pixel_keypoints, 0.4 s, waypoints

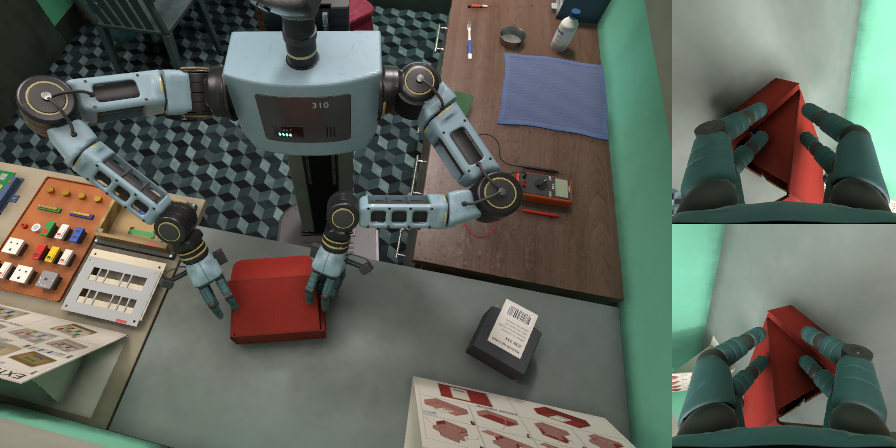R -255 180 956, 31 83 47, -42 -32 85, 35, tips 19 -26 131, 19 26 131, -19 25 131, -19 -26 131. L -30 164 957, -20 86 46, -36 37 -85, 35, tips 18 26 131, 19 -25 131, -19 -26 131, -19 26 131. Base. Camera 1834, -3 -47 -88

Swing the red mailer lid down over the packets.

R351561464379636458374613475t500492500i500509500m500509500r500492499 L496540500480616497490595503t501501500i500500500m500502499r500497499 B500500500
